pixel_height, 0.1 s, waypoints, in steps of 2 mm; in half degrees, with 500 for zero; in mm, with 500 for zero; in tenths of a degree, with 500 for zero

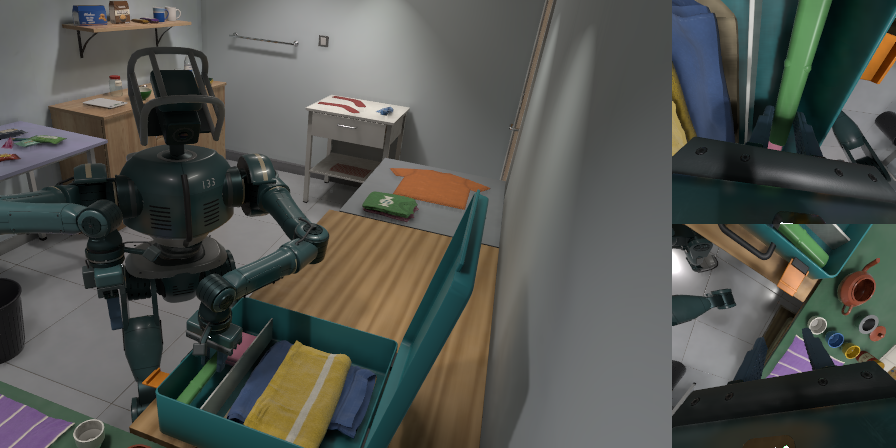R -389 643 799, 6 99 -10, 43 -11 -90, 50. L -206 786 839, -8 99 12, -93 -12 34, 29. Base. Camera 1646, 4 45 89, 100 -9 0

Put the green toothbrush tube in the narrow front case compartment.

R115315502 L212367421503500502495 B500500500
